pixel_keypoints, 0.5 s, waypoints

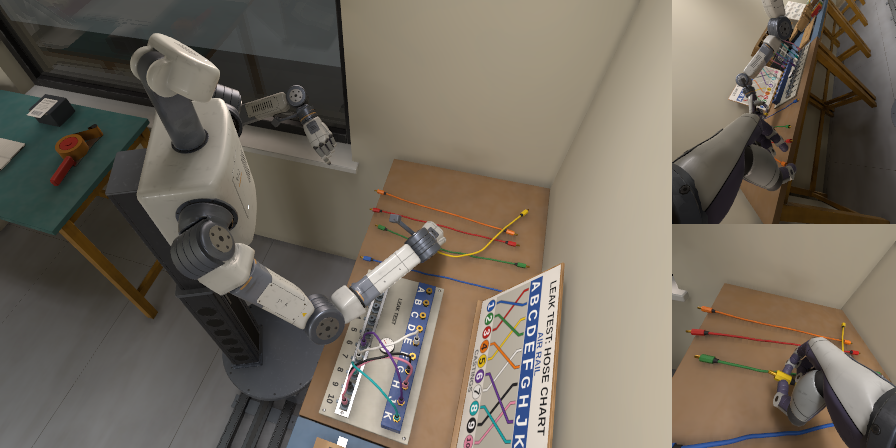R 252 56 1356, -15 39 91, 68 -63 38, 0, tips 18 35 106, 18 57 108, 6 45 62, -10 42 56, -22 41 51. L -32 -222 1505, 43 65 63, -25 -59 77, 11, tips 15 -29 124, 15 -65 125, 7 -44 74, -10 -40 66, -21 -39 59. Base. Camera 1203, -8 -58 -81

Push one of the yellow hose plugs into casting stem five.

R591500489579526491581521489t503524482i506474480m500499501r501500500l501499502 L478362497493398500495408494t500504501i500496500m500500500r500500500l500500500 B500500500
